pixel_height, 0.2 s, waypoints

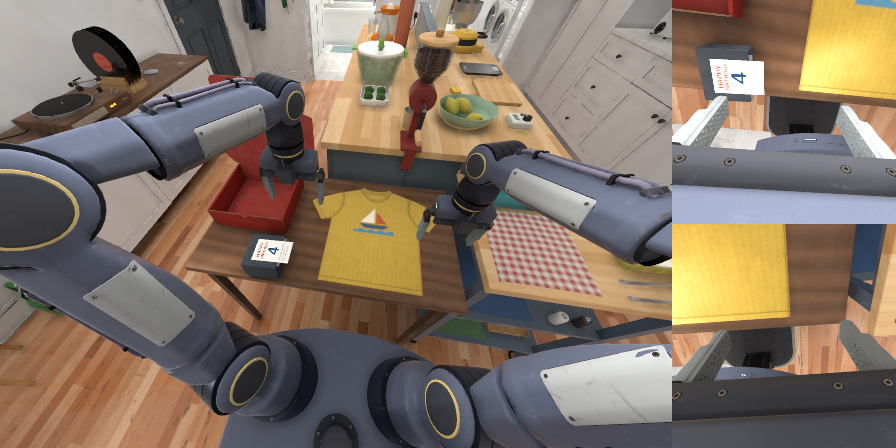R 269 462 311, 0 100 0, 99 0 -15, 110. L -96 393 386, 0 100 0, 99 0 -15, 110. Base. Camera 688, 0 79 61, 100 0 0

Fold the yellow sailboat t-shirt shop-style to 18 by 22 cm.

R443235226500500500500 L296196294 B500500500
